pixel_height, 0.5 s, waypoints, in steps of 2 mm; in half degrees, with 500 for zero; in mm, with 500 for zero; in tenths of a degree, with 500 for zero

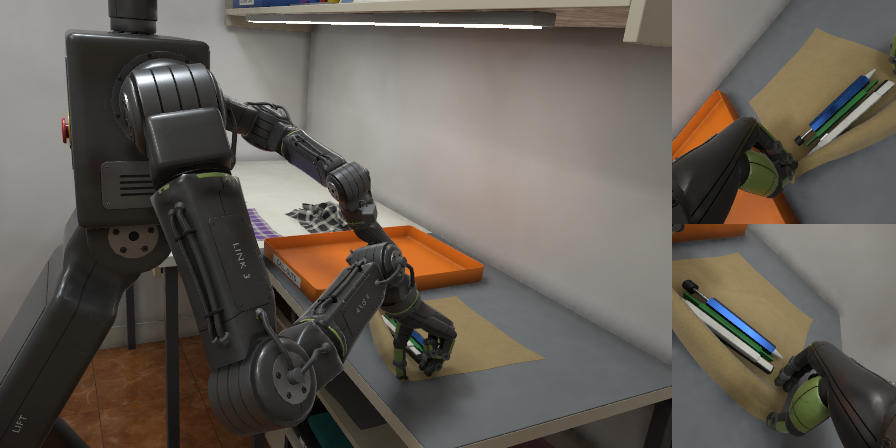R 177 503 836, 3 100 -1, 90 -2 43, 32, tips 11 10 124, 21 57 126, 4 57 126, -10 40 61, -21 40 55. L 105 463 1047, -20 98 -5, -95 -20 -25, 0, tips 15 -39 122, 24 -44 123, 6 -42 123, -11 -43 56, -22 -42 51. Base. Camera 1318, 2 30 95, 100 -7 0

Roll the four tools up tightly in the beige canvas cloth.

R418366406500500500482t503518501i501499500m501500500r500500500l500500500 L371287428t503479491i495509495m498508495r500500500l501500500 B500500500
